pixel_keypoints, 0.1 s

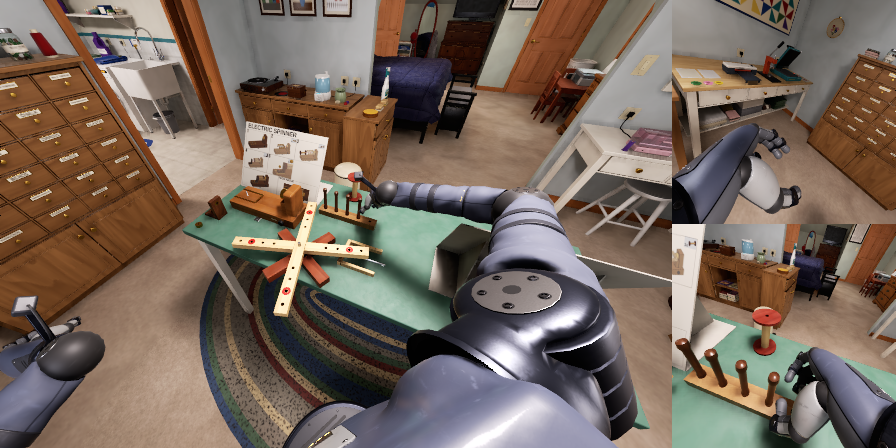R 108 -66 873, -40 51 76, 42 -64 65, 14, tips 17 26 106, 17 67 107, 6 43 74, -10 40 66, -21 40 60. L -607 229 482, -48 -7 87, 81 -42 42, 49, tips 15 -15 124, 24 -78 126, 6 -78 125, -10 -40 66, -21 -39 59. Base. Head -36 45. Camera 662, 0 -71 -71

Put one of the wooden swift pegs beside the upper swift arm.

R542444503524478500528469508t500500500i500501501m500500500r500500501l500499500 L176708499238645496200671502t500500500i500500500m500500500r500500500l501500500 B500500500 E501500
